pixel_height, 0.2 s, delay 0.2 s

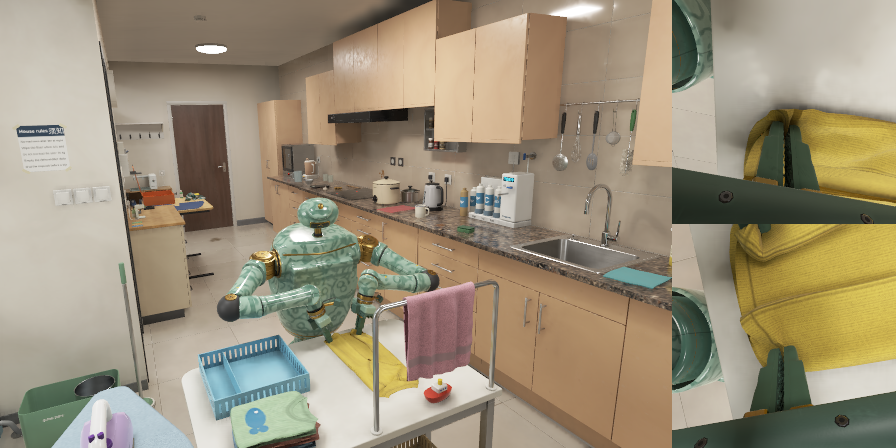R -53 806 1525, 30 94 16, 44 1 -90, 3. L 64 806 1582, -23 97 -11, 44 0 -90, 4. Base. Camera 824, -1 22 97, 100 3 0

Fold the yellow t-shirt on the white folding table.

R328336030500500500503 L358328032500500499502
